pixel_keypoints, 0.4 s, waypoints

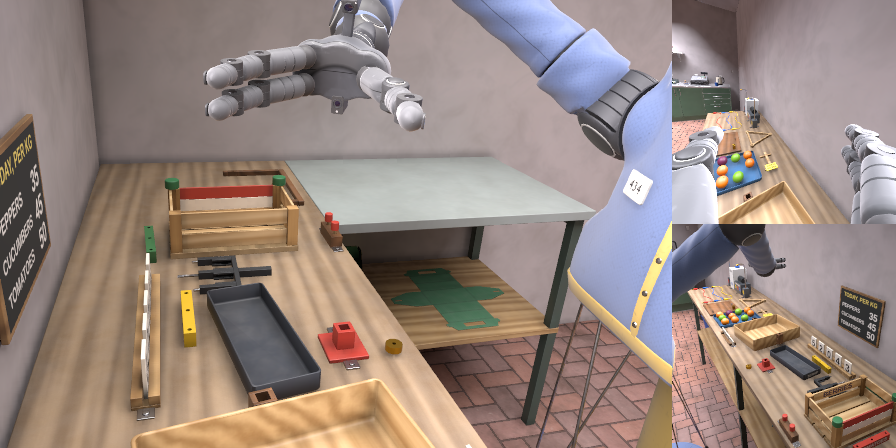R -21 -113 520, -20 48 -86, -98 -15 14, 152, tips 0 -92 177, 15 90 178, -15 90 178. Base. Camera 560, 6 -92 -38

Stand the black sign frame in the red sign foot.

R502272499569336499390302499 B511407484
